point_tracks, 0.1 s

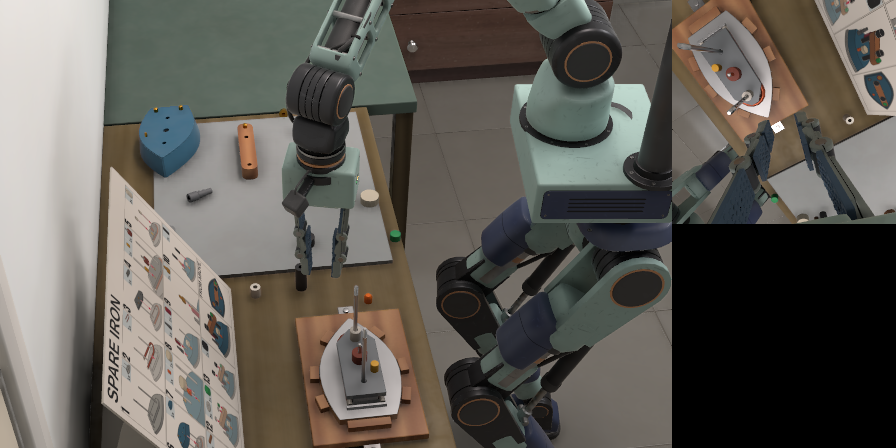R -20 50 1520, 0 75 66, -99 -9 10, 30. Base. Camera 1988, 1 -75 -66
0: (320.3, 193.1, 1.440)
1: (338.2, 260.5, 1.517)
2: (303.3, 257.0, 1.522)
base: (0.000, 0.000, 0.000)

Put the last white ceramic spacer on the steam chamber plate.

0: (296.3, 198.3, 1.482)
1: (314.5, 264.2, 1.558)
2: (281.0, 259.3, 1.565)
